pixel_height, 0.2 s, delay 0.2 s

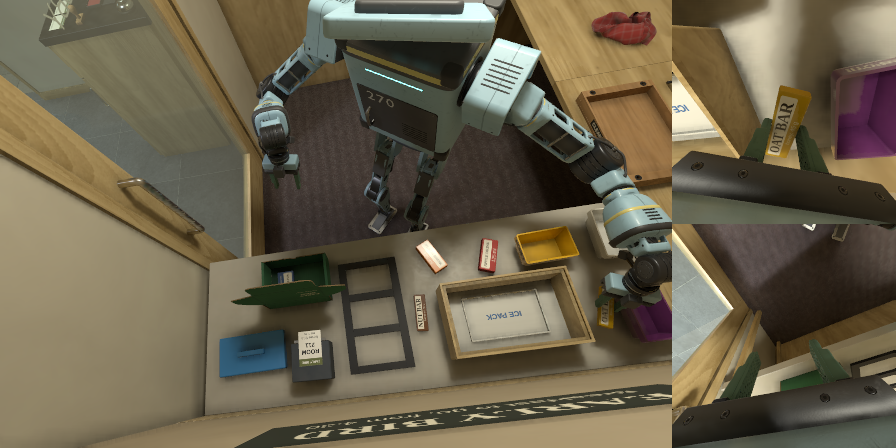R -308 1038 601, -3 97 -25, 100 1 -10, 68. L 630 1088 173, -9 97 -24, 95 1 -30, 35. Base. Camera 1182, -12 91 39, 99 13 0

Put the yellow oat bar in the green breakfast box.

R287184144 L589289170500500500496
